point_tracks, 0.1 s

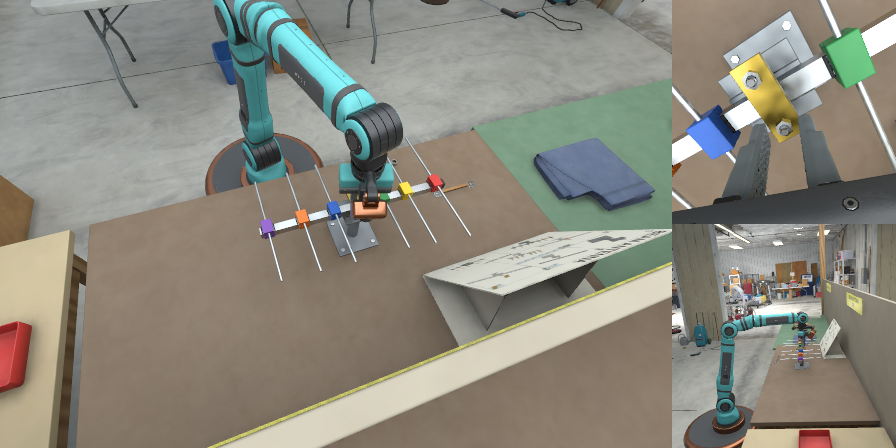R 60 -47 746, -3 52 85, 100 -1 4, 25. Camera 788, 3 -52 -85
0: (365.7, 170.1, 0.643)
1: (350.6, 203.5, 0.745)
2: (369.5, 203.3, 0.747)

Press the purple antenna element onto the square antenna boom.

0: (361.6, 158.9, 0.645)
1: (347.4, 194.2, 0.746)
2: (366.1, 193.4, 0.749)
